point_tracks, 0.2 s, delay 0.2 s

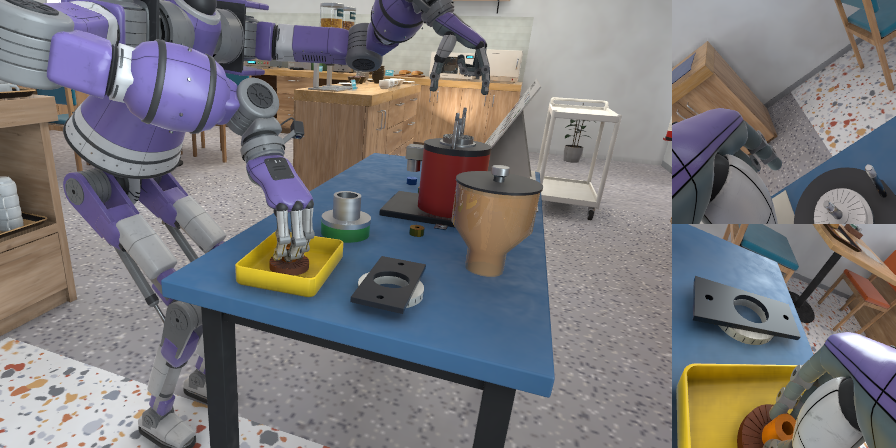R -68 36 711, -4 94 34, 55 31 -77, 15, tips 15 30 124, 21 60 125, 4 61 125, -12 56 122. L 245 -273 935, -4 94 33, -93 -16 33, 58, tips 15 3 124, 15 -96 125, 6 -44 73, -10 -40 65. Base. Camera 1057, 4 -94 -34
0: (290.9, 169.4, 0.670)
1: (284.6, 243.2, 0.725)
2: (295.9, 251.4, 0.697)
3: (0.015, 0.030, 0.124)
4: (0.021, 0.060, 0.125)
5: (0.004, 0.061, 0.125)
6: (-0.012, 0.056, 0.122)
10: (466.8, 19.6, 0.895)
11: (438.9, 84.2, 0.948)
12: (478.8, 86.6, 0.922)
13: (0.015, 0.003, 0.124)
14: (0.015, -0.096, 0.125)
15: (0.006, -0.044, 0.073)
16: (-0.010, -0.040, 0.065)
base: (0.000, 0.000, 0.000)

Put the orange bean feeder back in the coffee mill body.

0: (292.0, 152.8, 0.662)
1: (287.9, 230.3, 0.711)
2: (294.5, 234.7, 0.696)
3: (0.017, 0.044, 0.119)
4: (0.020, 0.050, 0.122)
5: (0.004, 0.055, 0.123)
6: (-0.012, 0.054, 0.122)
10: (446.0, 37.5, 0.990)
11: (421.6, 95.2, 1.043)
12: (457.3, 97.8, 1.018)
13: (0.015, 0.002, 0.124)
14: (0.015, -0.095, 0.125)
15: (0.006, -0.044, 0.074)
16: (-0.010, -0.040, 0.066)
